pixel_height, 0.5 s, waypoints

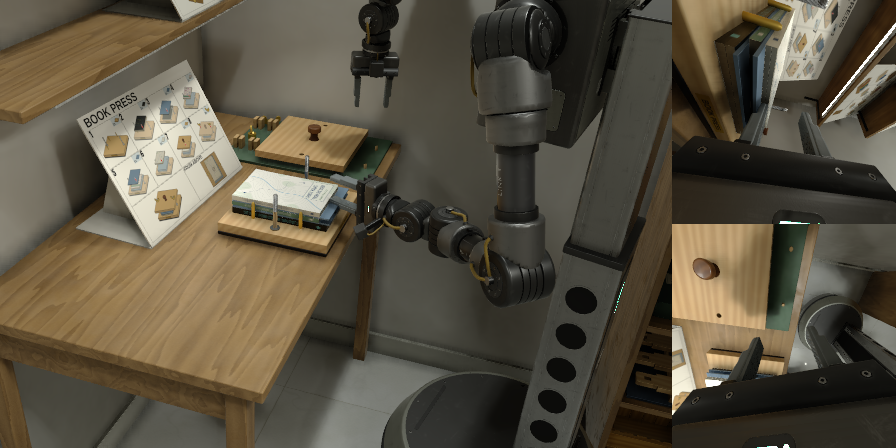R 125 657 1695, 0 100 0, 100 0 8, 62. L 45 753 1404, -77 4 64, -5 -100 1, 44. Base. Camera 854, 3 51 86, 100 -6 0

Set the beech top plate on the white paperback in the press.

R370101197 L346188122500500500496 B500500500
